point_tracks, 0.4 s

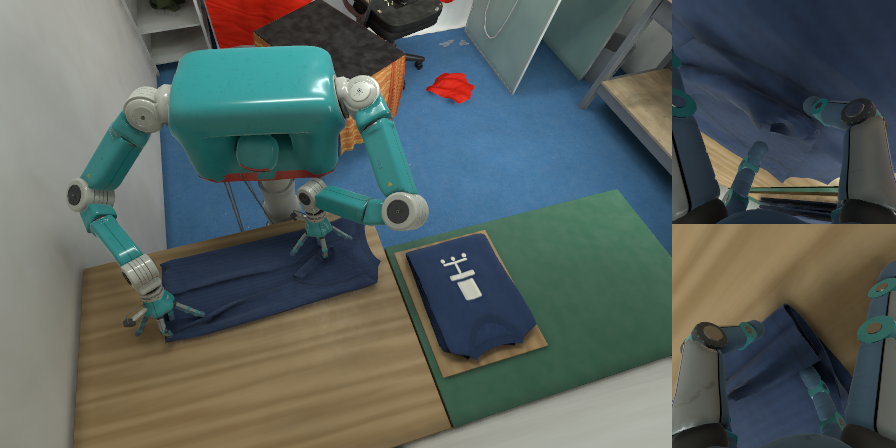R -480 296 1100, 12 82 56, -27 -52 81, 48, tips 0 -31 123, 90 0 114, 0 30 123, -94 0 110. L -44 78 1216, 11 79 61, -27 -57 78, 48, tips 0 31 123, 96 0 109, 0 -31 123, -95 0 110. Base. Camera 1132, 0 -50 -86
0: (153.4, 295.7, 1.033)
1: (168.6, 333.8, 1.073)
2: (170.7, 316.6, 1.128)
3: (0.000, -0.031, 0.123)
4: (0.090, 0.000, 0.114)
5: (0.000, 0.030, 0.123)
6: (-0.094, 0.000, 0.110)
10: (316.0, 217.7, 1.143)
11: (318.7, 241.0, 1.243)
12: (323.9, 254.0, 1.190)
13: (0.000, 0.031, 0.123)
14: (0.096, 0.000, 0.109)
15: (0.000, -0.031, 0.123)
16: (-0.095, 0.000, 0.110)
base: (0.000, 0.000, 0.000)

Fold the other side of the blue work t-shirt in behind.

0: (150.6, 293.8, 1.015)
1: (165.0, 331.6, 1.062)
2: (169.7, 311.3, 1.118)
3: (0.000, -0.033, 0.123)
4: (0.094, 0.000, 0.110)
5: (0.000, 0.033, 0.123)
6: (-0.097, 0.000, 0.108)
10: (315.9, 216.6, 1.126)
11: (316.3, 238.2, 1.231)
12: (325.3, 252.1, 1.180)
13: (0.000, 0.033, 0.123)
14: (0.096, 0.000, 0.108)
15: (0.000, -0.033, 0.123)
16: (-0.096, 0.000, 0.109)
